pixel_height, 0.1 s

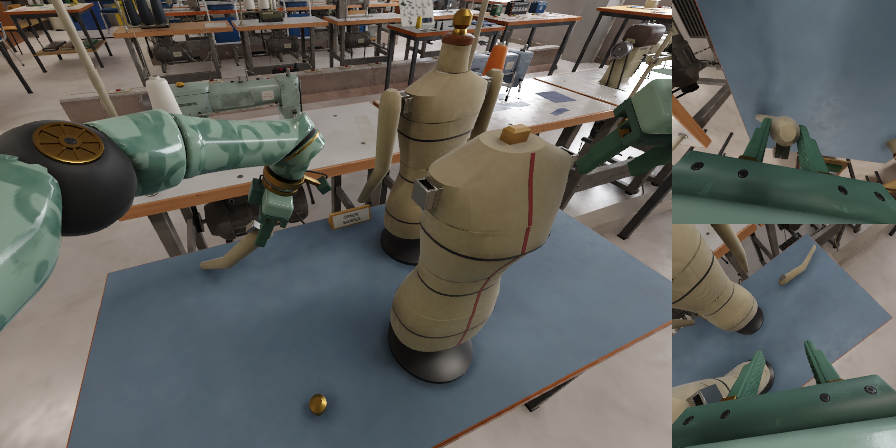R 362 197 342, 4 87 49, 100 0 -7, 56. L -149 402 432, -41 91 -3, 16 5 -99, 36. Base. Head -2 41. Camera 560, 0 66 75, 100 0 0

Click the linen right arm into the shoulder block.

R613163363 L250226180495504517499 B500500500
